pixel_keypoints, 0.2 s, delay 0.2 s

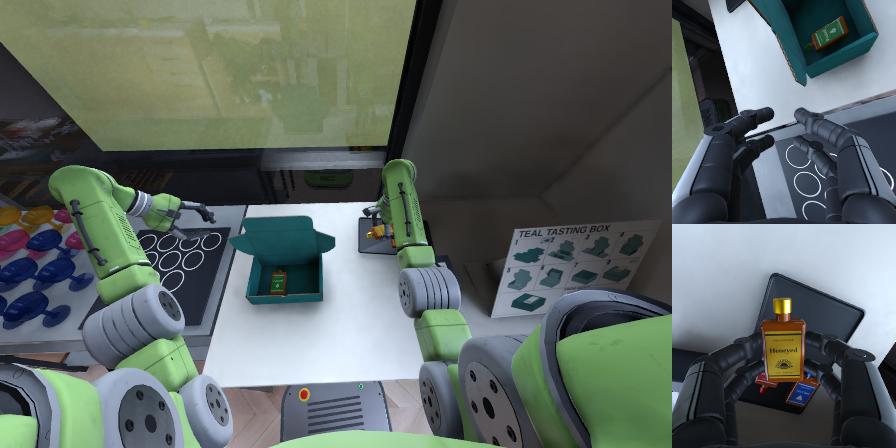R 169 21 800, 0 61 79, -31 -76 58, 42, tips 19 -29 146, 18 29 146, -18 29 146, -18 -29 146. L -385 5 658, 45 31 84, -29 94 -19, 22, tips 19 19 147, 18 -19 147, -18 -19 147, -18 19 146. Base. Head -7 52. Camera 1491, 0 -62 -79

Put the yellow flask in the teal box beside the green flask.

R550507380549546402537533385t500521493i500471489m500471489r500529489 L324479500365513499373489502t500499500i500500500m500501500r500500500 B500500500 E500500
